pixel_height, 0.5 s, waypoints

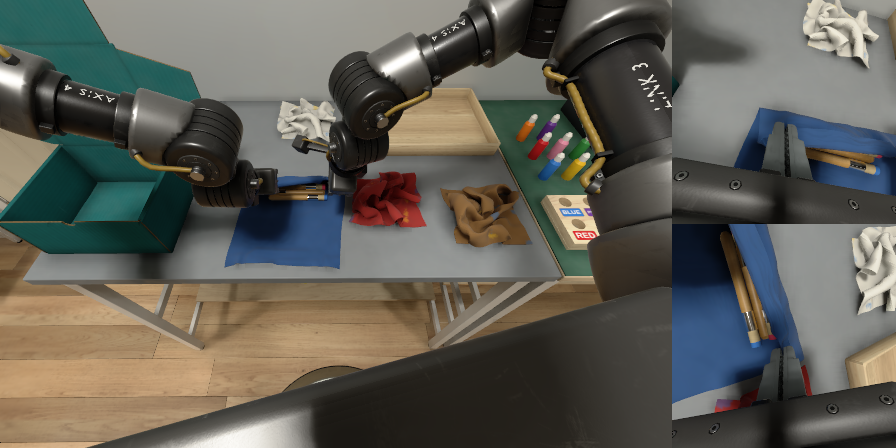R -6 458 443, -19 87 46, 3 -47 88, 2. L -170 453 432, -4 71 70, 100 1 4, 2. Base. Head -14 55. Camera 515, 0 82 57, 100 0 0

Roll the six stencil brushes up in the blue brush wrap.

R333184047504500499501 L259188050506501499501
